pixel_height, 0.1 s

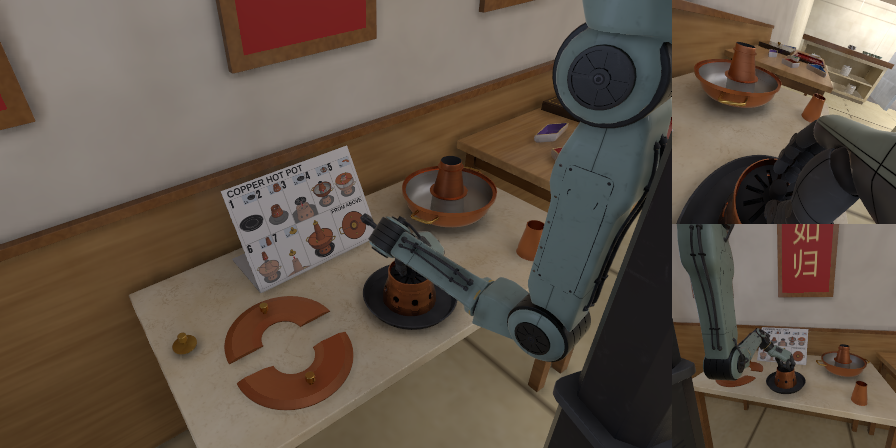R 149 797 932, -11 95 30, 87 -5 49, 34, tips 20 29 148, 31 82 149, 9 82 150, -13 48 79. Base. Camera 911, -3 57 82, 100 6 0

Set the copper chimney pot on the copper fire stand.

R412259133500500500510t500494500i500507500m500507500r500500500 B500500500
